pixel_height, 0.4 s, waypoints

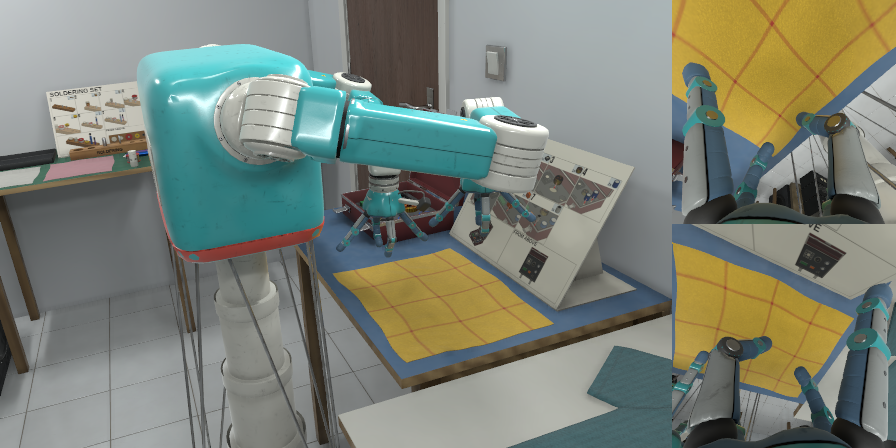R 251 463 1085, 1 100 -1, -7 -1 -100, 40, tips 0 -27 123, 94 0 110, 0 26 123, -94 0 110. L 60 517 1137, -5 100 -1, 26 0 -96, 39, tips 0 27 123, 91 0 113, 0 -25 123, -93 0 111. Base. Camera 620, -3 37 93, 100 7 0

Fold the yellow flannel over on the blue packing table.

R473252084500442500501t500500500i502500498m500501500r498500498 L384263090502484497502t500500500i502500498m500498500r497500497 B500500500
